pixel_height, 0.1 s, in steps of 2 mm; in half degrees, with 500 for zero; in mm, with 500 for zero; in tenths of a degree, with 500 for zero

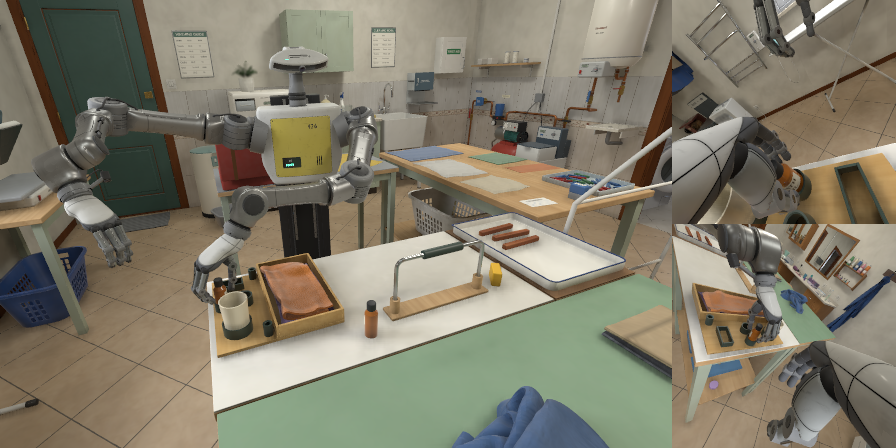R -540 377 712, 0 100 0, 83 0 -56, 55, tips 13 15 134, 25 86 136, 6 87 135, -11 87 131. L -306 478 699, 0 100 1, 75 -1 66, 42, tips 14 -21 134, 25 -80 136, 6 -80 135, -11 -80 131. Base. Camera 1344, -1 41 91, 100 3 0

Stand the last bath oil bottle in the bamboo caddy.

R118254483500500500501t500500500i500500500m500500500r500500500 L218286437500500500501t500500500i500499500m500500500r500500500 B500500500
